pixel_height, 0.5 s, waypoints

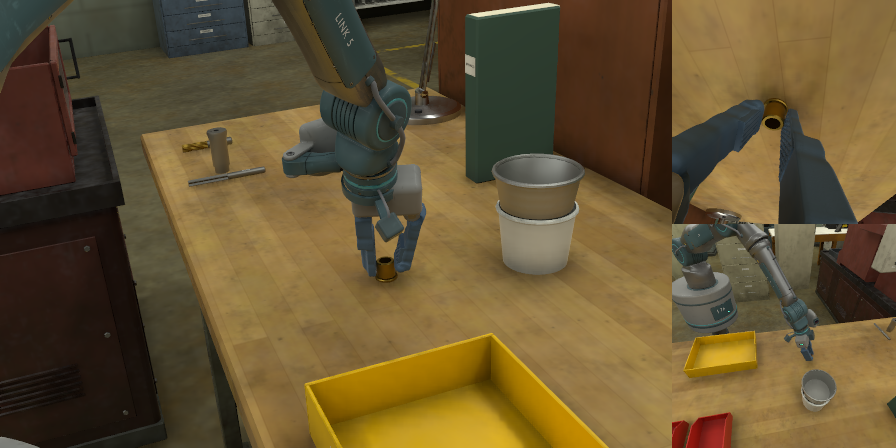R 19 465 881, 1 94 34, -100 0 5, 23. Camera 491, -3 42 91, 100 7 0

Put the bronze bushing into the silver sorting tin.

R382177142501519500477
